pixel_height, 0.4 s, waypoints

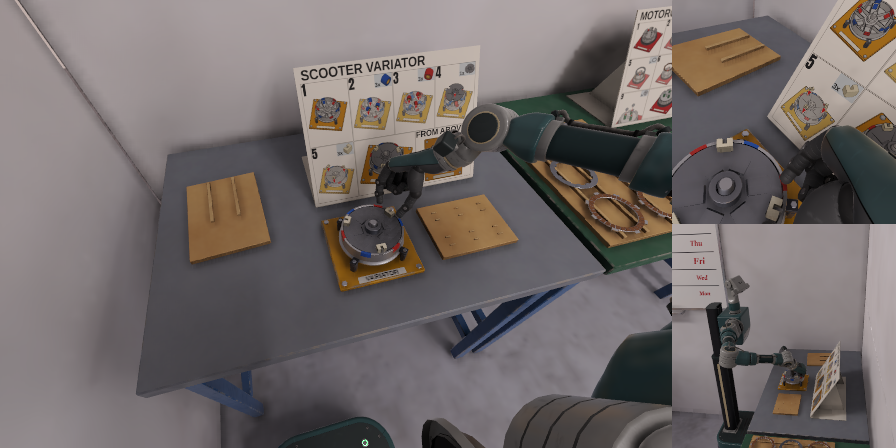R 111 461 400, -25 91 -34, -69 8 72, 21, tips 15 23 124, 14 75 125, 6 43 74, -10 40 66, -22 39 59. Base. Camera 554, 0 80 61, 100 0 0

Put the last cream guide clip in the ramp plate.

R398184163500500500518t500486500i501510500m500500500r500500500l500500500 B500500500
